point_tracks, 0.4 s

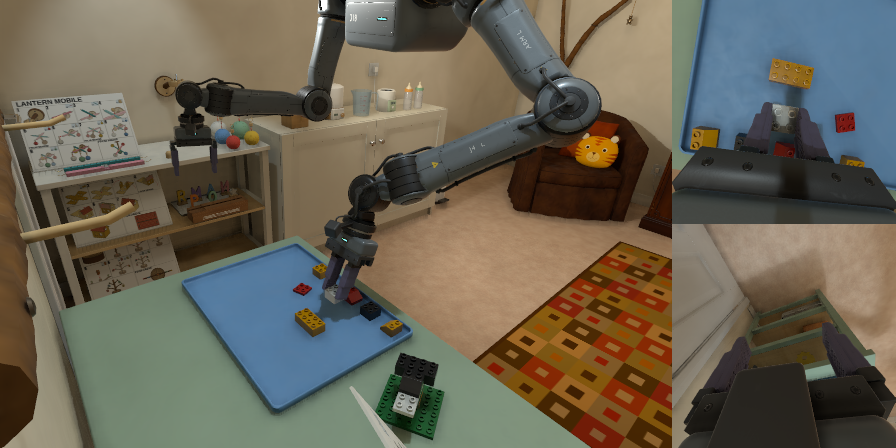R -407 -158 1217, -5 92 39, 90 -13 42, 94. L -1 133 862, -33 93 18, -65 -36 67, 30. Base. Camera 1357, 2 -89 -45
0: (191.1, 126.7, 1.170)
1: (173.9, 170.0, 1.193)
2: (214.7, 167.0, 1.241)
10: (354.4, 234.1, 0.841)
11: (327.0, 282.3, 0.879)
12: (342.8, 293.7, 0.846)
base: (0.000, 0.000, 0.000)

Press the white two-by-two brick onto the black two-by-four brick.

0: (191.2, 126.8, 1.170)
1: (174.0, 170.1, 1.192)
2: (214.8, 167.1, 1.240)
10: (379.4, 229.9, 0.757)
11: (352.9, 287.7, 0.785)
12: (368.7, 295.6, 0.764)
